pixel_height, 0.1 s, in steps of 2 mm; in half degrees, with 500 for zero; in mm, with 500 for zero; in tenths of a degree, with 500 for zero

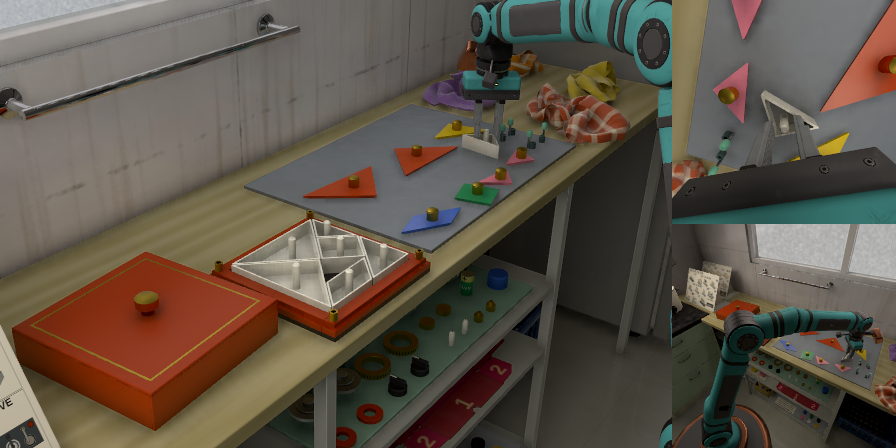R 316 650 1686, 0 100 0, -100 0 0, 28. Base. Camera 1507, 0 46 89, 100 -1 0

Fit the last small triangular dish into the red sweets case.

R485131427500500500472 B500500500
